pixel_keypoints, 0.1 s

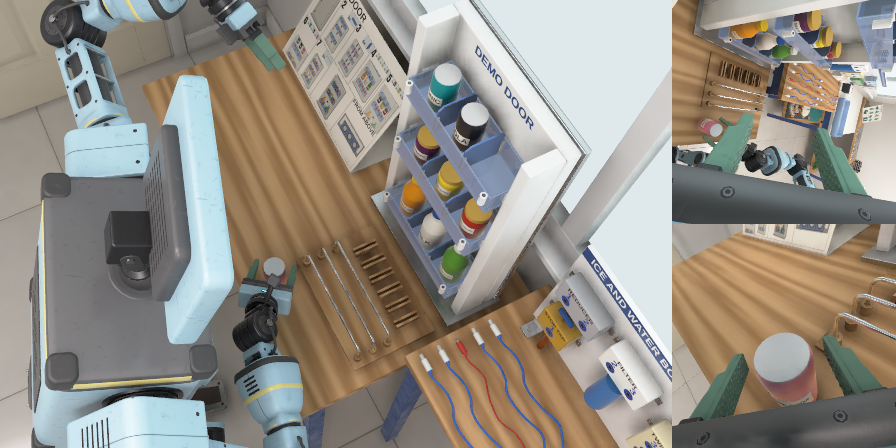R -139 100 1760, 13 -58 80, 99 17 -4, 75. L -118 -304 1472, 60 72 35, 31 19 -93, 59. Base. Camera 1712, 4 -43 -90

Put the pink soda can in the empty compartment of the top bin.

R427617500427561500450568500 L396182500 B500500500
